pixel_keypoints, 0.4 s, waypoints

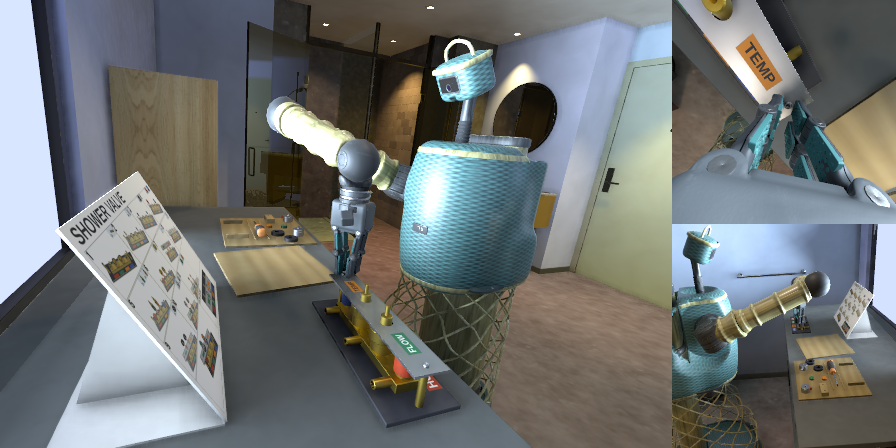R 26 93 739, -9 96 25, -87 -20 45, 15. Base. Camera 364, 9 -96 -25

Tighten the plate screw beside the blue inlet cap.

R518483495516564496509559494 B500500500
